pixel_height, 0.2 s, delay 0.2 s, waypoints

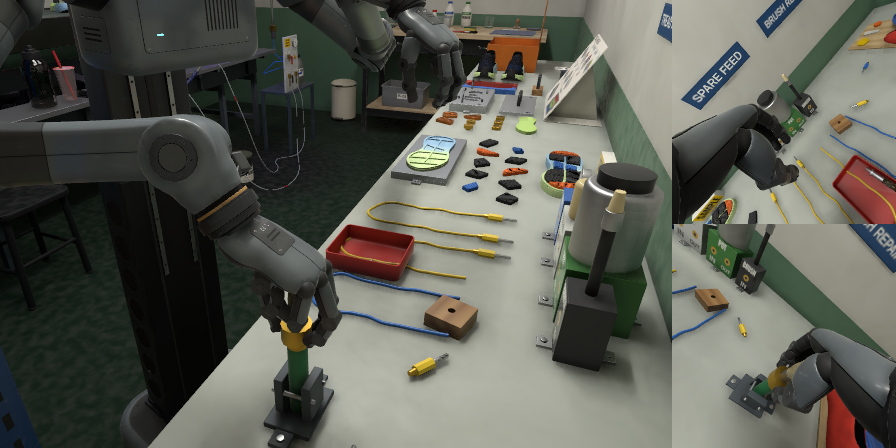R -44 353 438, -1 100 1, 94 1 -34, 27, tips 15 25 123, 25 69 125, 6 68 125, -13 42 56. L 149 182 812, 0 100 0, -76 0 65, 34, tips 17 -22 123, 26 -72 124, 6 -72 124, -13 -40 67. Base. Camera 487, 0 46 89, 100 0 0

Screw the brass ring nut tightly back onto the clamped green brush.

R295324133498600501485t506535486i498478493m500482493r500500501 L426095305500500500501t500500500i500500500m500500500r500500500 B500500500
